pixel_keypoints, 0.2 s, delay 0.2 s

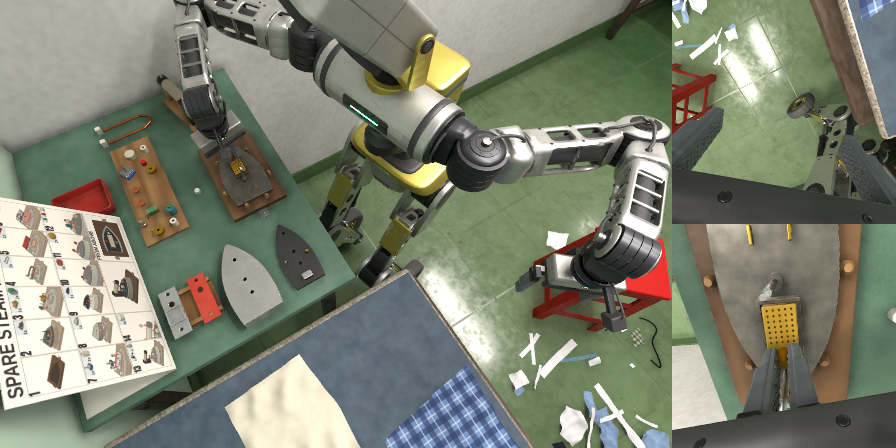R -269 -175 973, 5 35 93, -79 58 -18, 10. L 416 128 726, 1 43 90, -99 -14 8, 110. Base. Camera 863, -1 -43 -90

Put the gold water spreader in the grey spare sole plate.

R383352513400395507393401508 L751568500 B500500500
